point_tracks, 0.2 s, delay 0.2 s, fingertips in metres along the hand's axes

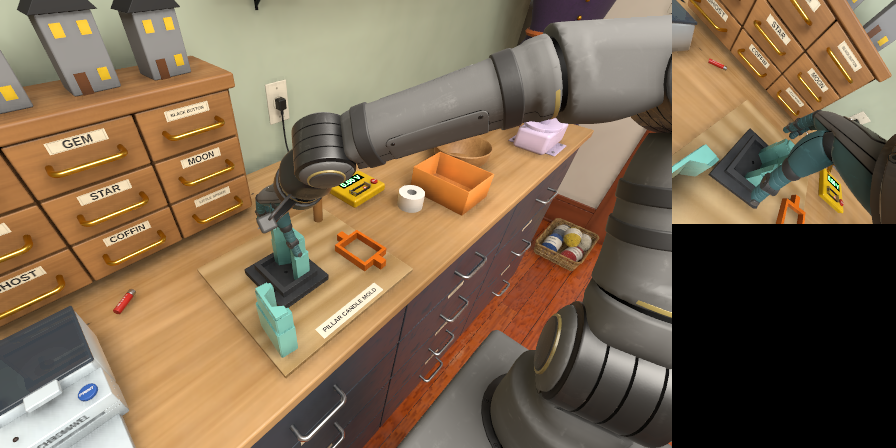R -90 17 530, 1 75 66, -66 -49 57, 81, tips 13 -8 104, 18 87 105, 3 88 105. Base. Camera 513, 0 -76 -65
0: (267.4, 169.4, 0.450)
1: (297.3, 251.0, 0.501)
2: (261.8, 218.7, 0.558)
3 thumb: (0.013, -0.008, 0.104)
4 index: (0.018, 0.087, 0.105)
5 middle: (0.003, 0.088, 0.105)
base: (0.000, 0.000, 0.000)

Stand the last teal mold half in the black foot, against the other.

0: (254.8, 217.3, 0.397)
1: (286.0, 306.1, 0.444)
2: (252.9, 261.6, 0.506)
4 index: (0.018, 0.088, 0.104)
